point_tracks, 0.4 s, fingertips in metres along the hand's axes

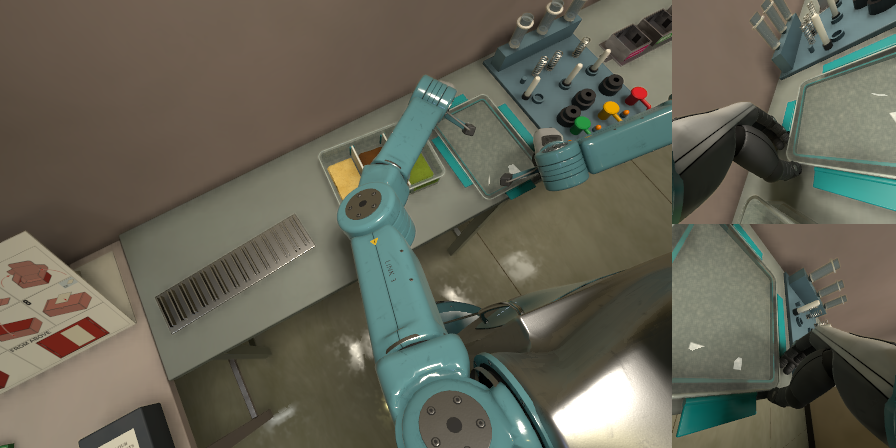R 457 -136 841, 38 31 87, 16 -95 27, 32, tips 11 21 124, 19 69 125, 5 67 124. L 233 -249 892, 4 32 95, -37 88 -28, 33, tips 14 -23 125, 20 -72 126, 4 -69 125. Base. Camera 786, -5 -33 -94
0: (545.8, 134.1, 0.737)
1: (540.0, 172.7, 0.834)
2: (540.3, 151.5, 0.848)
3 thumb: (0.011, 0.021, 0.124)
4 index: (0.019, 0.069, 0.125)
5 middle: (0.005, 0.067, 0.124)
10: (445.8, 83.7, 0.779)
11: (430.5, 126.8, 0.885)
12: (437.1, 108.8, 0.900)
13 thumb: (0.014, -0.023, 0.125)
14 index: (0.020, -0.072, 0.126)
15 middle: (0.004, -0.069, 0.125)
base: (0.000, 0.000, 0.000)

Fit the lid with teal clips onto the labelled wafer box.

0: (548.3, 129.8, 0.722)
1: (541.5, 166.8, 0.821)
2: (541.5, 150.8, 0.832)
3 thumb: (0.018, 0.028, 0.123)
4 index: (0.021, 0.068, 0.125)
10: (451.3, 81.0, 0.764)
11: (436.4, 122.9, 0.871)
12: (441.4, 109.8, 0.882)
13 thumb: (0.019, -0.027, 0.124)
14 index: (0.023, -0.064, 0.124)
15 middle: (0.005, -0.069, 0.125)
